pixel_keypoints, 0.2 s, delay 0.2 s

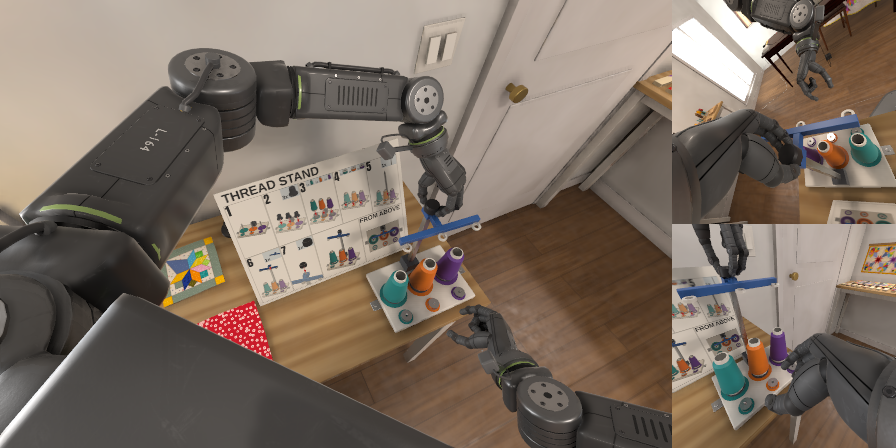R 231 185 578, -51 9 86, 62 -65 43, 24, tips 12 13 104, 12 64 105, 5 36 63, -8 34 55, -18 33 50. L 186 -37 593, -2 55 83, -77 -54 34, 24, tips 13 -21 104, 20 -58 105, 5 -57 105, -8 -35 48, -18 -34 43. Base. Head 23 56. Camera 741, 0 -56 -83

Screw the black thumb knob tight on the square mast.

R687667500616661498627631502t500500500i500500500m500500500r500500500l500500500 L616403497586458502606483490t500504500i500497500m500498500r500500500l500500500 B500500500
